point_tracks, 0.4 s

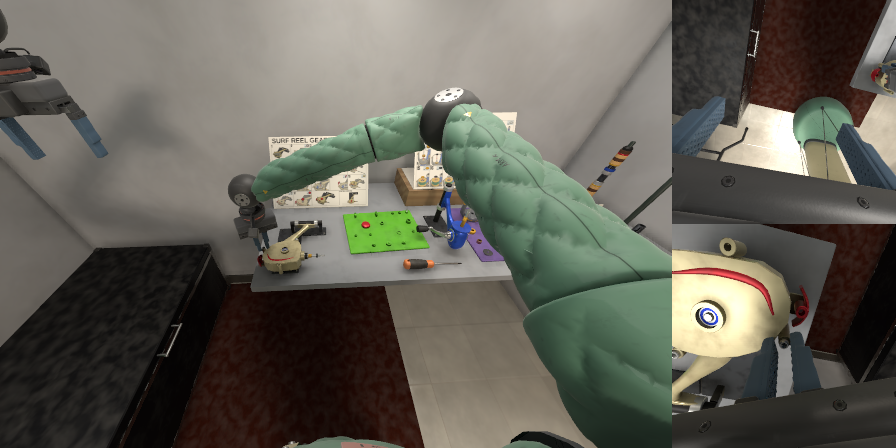R -235 69 742, 0 75 66, -88 32 -36, 14. L -532 -144 456, 0 75 66, 100 -4 5, 110. Base. Head -4 41. Camera 1427, 0 -75 -66
0: (253.2, 215.9, 0.662)
1: (267.1, 242.7, 0.748)
2: (256.6, 246.4, 0.736)
10: (10.2, 79.9, 0.377)
11: (100.9, 149.3, 0.460)
12: (31.2, 151.1, 0.453)
base: (0.000, 0.000, 0.000)
head: (-0.070, 0.724)

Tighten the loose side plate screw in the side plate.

0: (253.5, 215.7, 0.663)
1: (264.3, 240.7, 0.755)
2: (260.0, 248.4, 0.730)
